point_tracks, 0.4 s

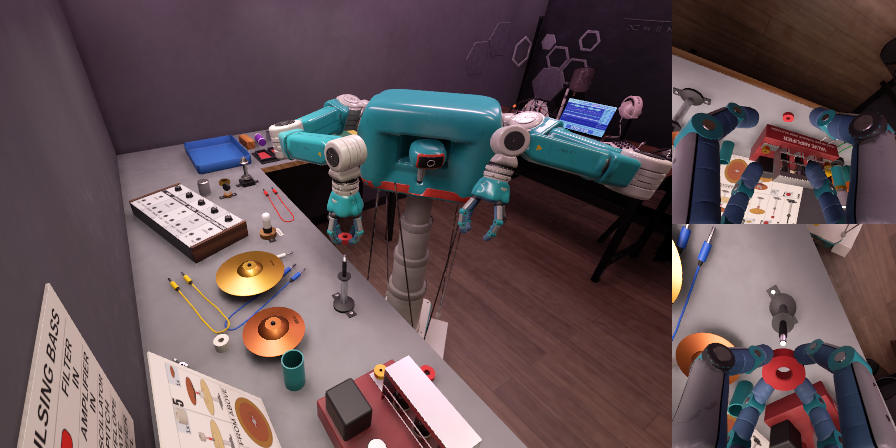R 22 31 848, 1 84 54, 69 39 -61, 29, tips 0 -21 122, 20 0 123, 0 21 123, -20 0 122. L 337 16 829, -23 94 24, 95 16 28, 59, tips 0 36 123, 36 0 123, 0 -36 123, -36 0 123. Base. Camera 725, 0 -84 -55
0: (344.5, 191.8, 0.783)
1: (337.2, 231.5, 0.863)
2: (351.4, 239.7, 0.833)
3: (0.000, -0.021, 0.122)
4: (0.020, 0.000, 0.123)
5: (0.000, 0.021, 0.123)
6: (-0.020, 0.000, 0.122)
10: (493.9, 180.9, 0.799)
11: (490.2, 232.3, 0.840)
12: (462.6, 227.2, 0.817)
13: (0.000, 0.036, 0.123)
14: (0.036, 0.000, 0.123)
15: (0.000, -0.036, 0.123)
16: (-0.036, 0.000, 0.123)
base: (0.000, 0.000, 0.000)

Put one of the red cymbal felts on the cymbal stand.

0: (343.6, 205.7, 0.803)
1: (338.6, 244.5, 0.878)
2: (348.2, 250.3, 0.857)
3: (0.000, -0.014, 0.119)
4: (0.010, -0.002, 0.118)
5: (0.000, 0.010, 0.118)
6: (-0.010, -0.002, 0.118)
10: (493.9, 180.9, 0.800)
11: (490.2, 232.3, 0.840)
12: (462.5, 227.1, 0.818)
